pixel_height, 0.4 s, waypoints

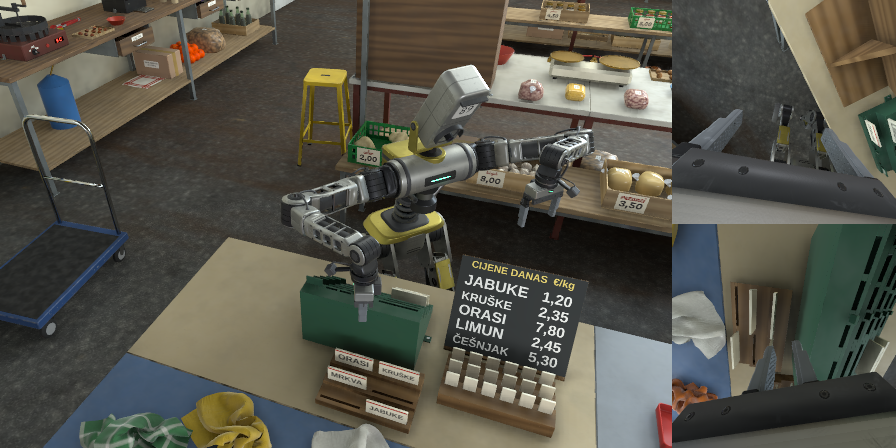R 66 1010 986, 0 100 -1, 1 1 100, 24. L 607 938 1314, 0 100 0, -90 0 -44, 110. Base. Camera 1235, 0 59 81, 100 0 0

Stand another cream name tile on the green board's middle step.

R354335163500540500500 L536216297 B500500500
